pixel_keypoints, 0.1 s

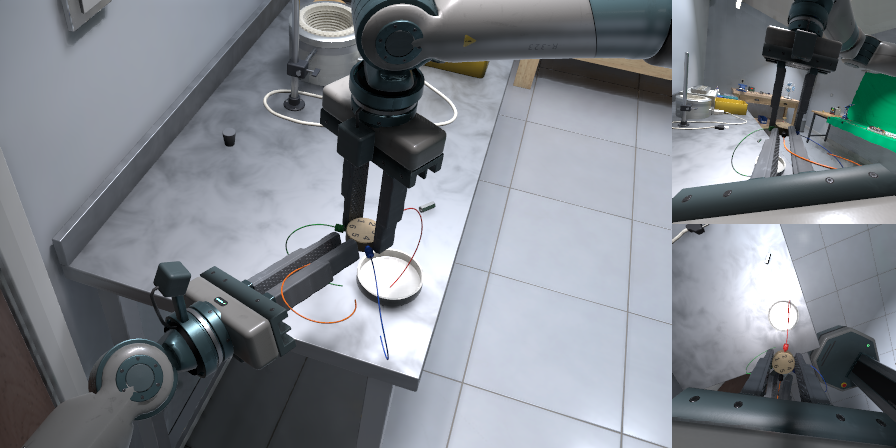R 36 4 780, -6 70 71, 67 55 -50, 39. L 3 28 763, 74 -45 50, 65 28 -71, 17. Camera 717, 6 -70 -71

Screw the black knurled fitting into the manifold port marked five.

R541381500525497488537511512 L416619501508540508496532493
